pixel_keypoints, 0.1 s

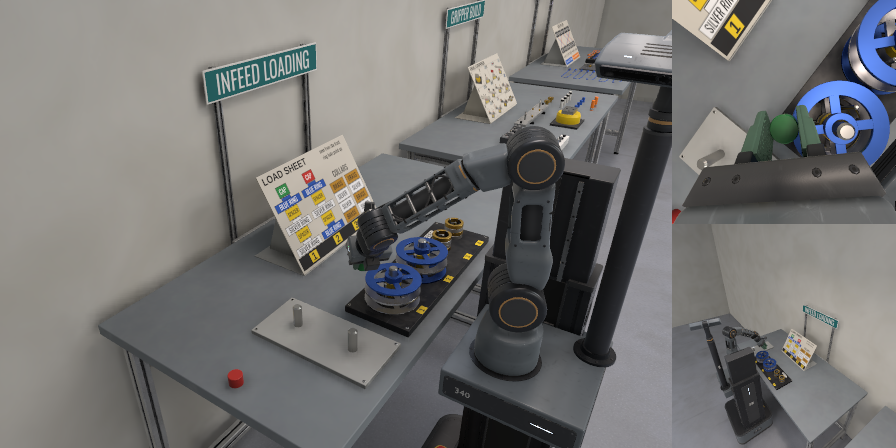R 67 88 1274, -11 41 91, 98 -11 17, 31. Base. Camera 824, -1 -88 -48

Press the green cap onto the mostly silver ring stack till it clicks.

R556525477540554481555552477 B500500500
